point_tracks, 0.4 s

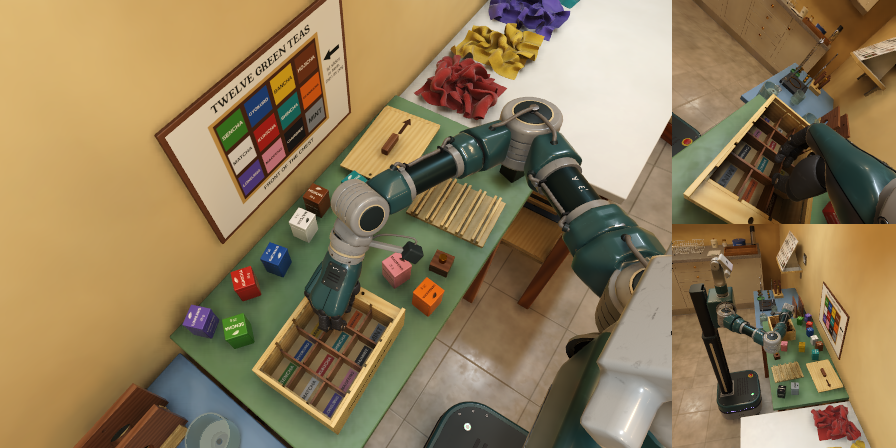R 12 162 816, 9 53 84, -52 75 -41, 13, tips 15 33 125, 23 61 125, 6 61 125, -10 40 66, -21 39 59. Base. Camera 887, -9 -52 -85
0: (336.0, 285.5, 0.715)
1: (346.5, 305.5, 0.823)
2: (336.9, 320.9, 0.810)
3: (0.015, 0.033, 0.125)
4: (0.023, 0.061, 0.125)
5: (0.006, 0.061, 0.125)
6: (-0.010, 0.040, 0.066)
7: (-0.021, 0.039, 0.059)
base: (0.000, 0.000, 0.000)

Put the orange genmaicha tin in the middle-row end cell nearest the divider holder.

0: (335.4, 284.1, 0.710)
1: (346.2, 304.4, 0.818)
2: (336.6, 319.9, 0.805)
3: (0.015, 0.032, 0.125)
5: (0.006, 0.061, 0.126)
7: (-0.022, 0.039, 0.059)
